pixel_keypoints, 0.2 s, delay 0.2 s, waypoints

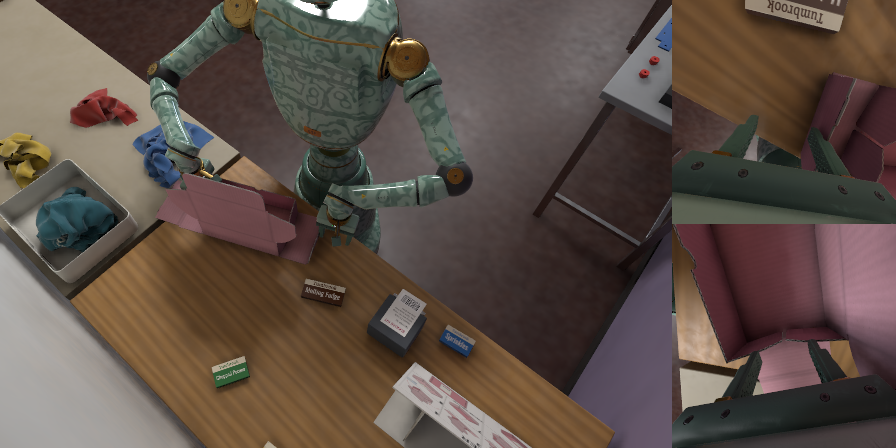R -388 -83 1489, 11 53 84, -29 83 -48, 64. L -3 38 1449, -8 49 87, -95 -30 9, 70. Base. Camera 1334, 0 -50 -86

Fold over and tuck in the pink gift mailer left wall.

R360424503379442505366479502 L500493513481515512511531512 B500500500
